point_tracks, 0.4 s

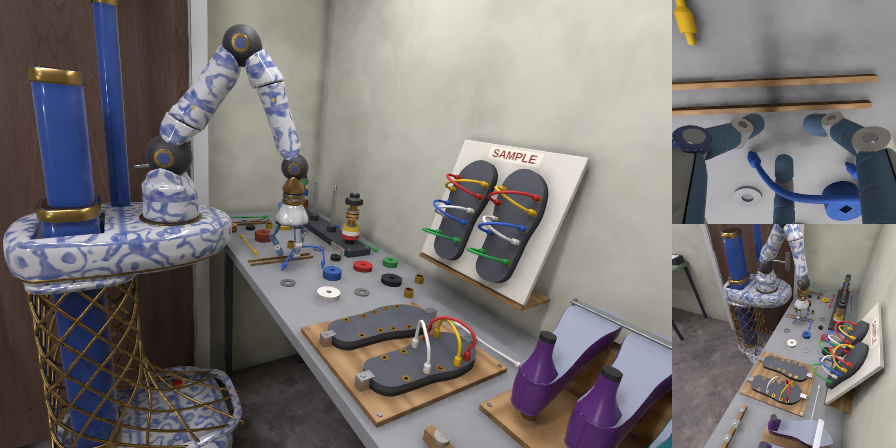R -134 83 1099, -9 95 30, 100 9 -1, 40, tips 0 -28 147, 24 14 147, -24 14 147. Base. Camera 451, 9 -95 -29
0: (291.5, 212.0, 1.063)
1: (279.3, 250.1, 1.099)
2: (299.6, 252.0, 1.098)
3: (0.000, -0.028, 0.147)
4: (0.024, 0.014, 0.147)
5: (-0.024, 0.014, 0.147)
base: (0.000, 0.000, 0.000)

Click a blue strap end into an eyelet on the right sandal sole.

0: (292.2, 197.3, 1.050)
1: (279.8, 236.3, 1.086)
2: (300.3, 238.3, 1.085)
